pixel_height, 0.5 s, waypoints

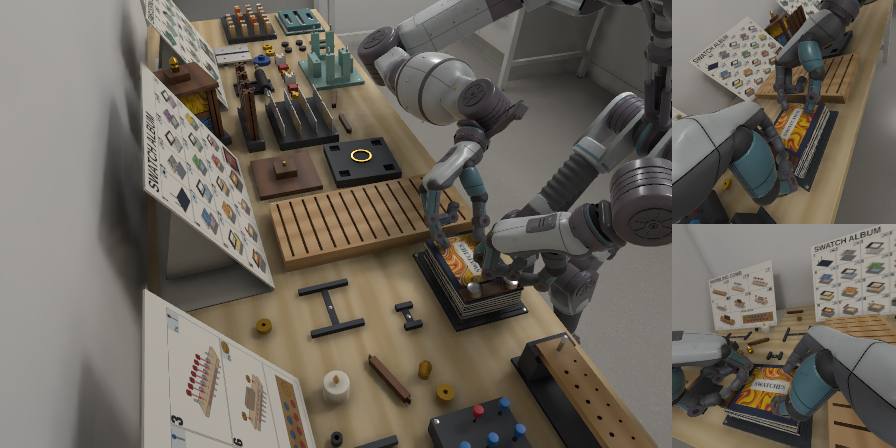R 216 577 602, 21 70 -68, -96 1 -29, 27, tips 22 25 153, 22 92 154, 8 54 93. L 275 587 500, 0 100 -1, 92 0 -38, 8, tips 27 -36 133, 26 -75 136, 9 -54 85. Base. Camera 650, 0 67 74, 100 1 0

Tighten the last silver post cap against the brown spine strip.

R459237067501500501501t493499500i499499501m500500500 L505282061500560500492t498486494i503515492m500500494 B500500500
